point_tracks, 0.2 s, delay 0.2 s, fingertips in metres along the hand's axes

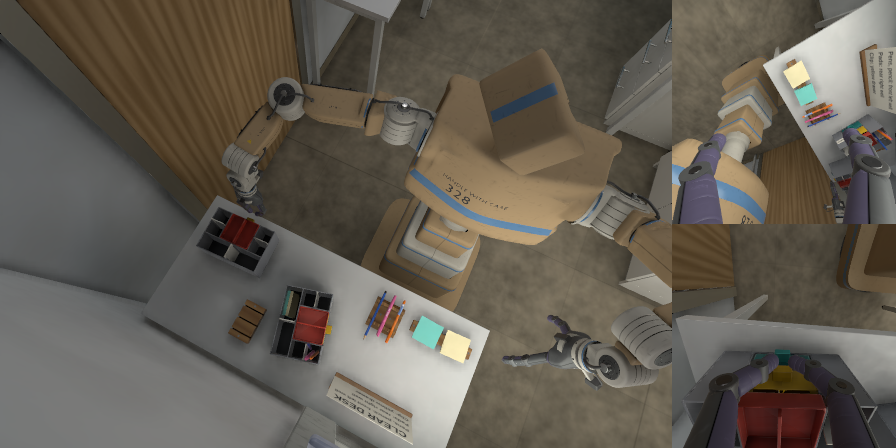R -274 -42 1308, -6 42 90, 91 40 -13, 10, tips 0 -14 147, 0 12 147. L 445 262 895, -20 10 98, -79 57 -21, 126, tips 0 75 146, 0 -74 147. Base. Camera 1316, 0 -30 -95
0: (247.4, 192.8, 1.200)
1: (248.7, 208.8, 1.310)
2: (256.6, 212.3, 1.307)
3 thumb: (0.000, -0.014, 0.147)
4 index: (0.000, 0.012, 0.147)
10: (571.4, 349.7, 0.778)
11: (507.8, 358.9, 0.879)
12: (551.7, 318.2, 0.910)
13 thumb: (0.000, 0.075, 0.146)
14 index: (0.000, -0.074, 0.147)
base: (0.000, 0.000, 0.000)

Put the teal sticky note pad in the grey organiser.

0: (262.3, 194.3, 1.157)
1: (258.3, 205.3, 1.282)
2: (283.8, 223.4, 1.244)
3 thumb: (0.000, -0.055, 0.146)
4 index: (0.000, 0.054, 0.147)
10: (571.7, 349.4, 0.778)
11: (508.0, 358.7, 0.879)
12: (551.9, 318.0, 0.911)
